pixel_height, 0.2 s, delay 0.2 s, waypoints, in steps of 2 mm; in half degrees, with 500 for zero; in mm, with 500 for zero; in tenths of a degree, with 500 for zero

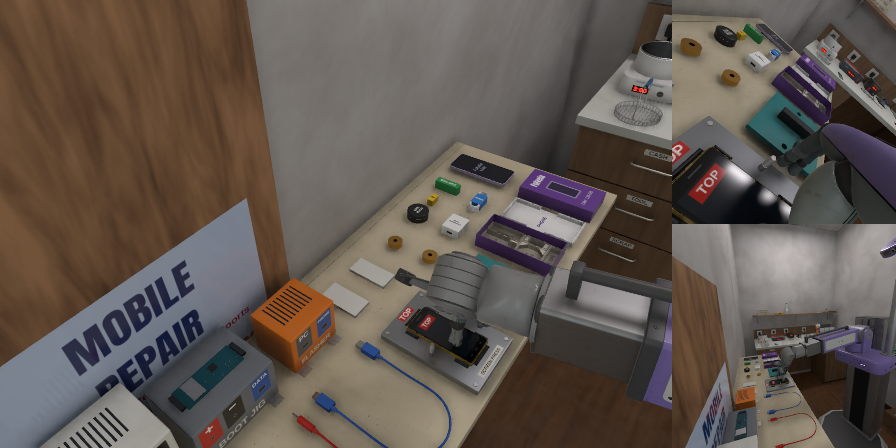R 185 683 536, -1 100 -1, 63 1 78, 61, tips 16 10 122, 24 86 123, 6 86 123, -9 32 78, -18 32 70. Base. Camera 1618, -3 65 76, 100 5 0

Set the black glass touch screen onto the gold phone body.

R470318477501500499501t499499501i500501500m500500500r500500499l500500501 B500500500
